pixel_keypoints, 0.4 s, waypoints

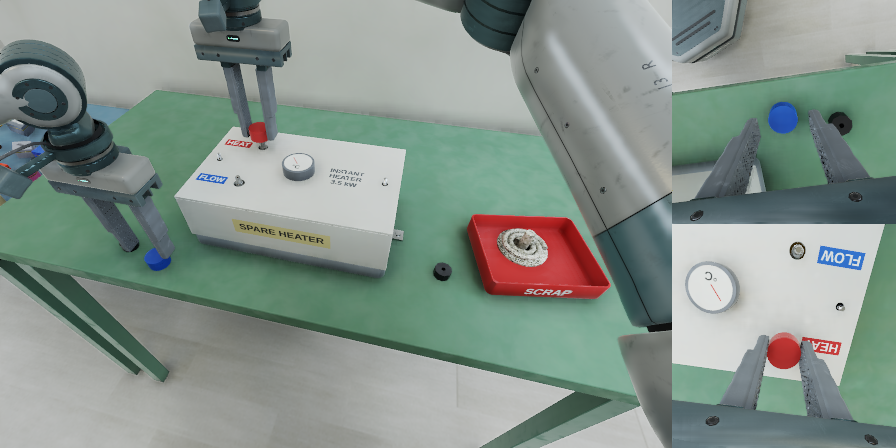R -132 -163 571, 0 68 73, -97 -16 15, 34. L -302 33 530, 0 68 73, -97 -17 16, 55. Camera 1279, 0 -68 -73

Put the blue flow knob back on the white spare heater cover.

R410250502436361503411356500 L278449511
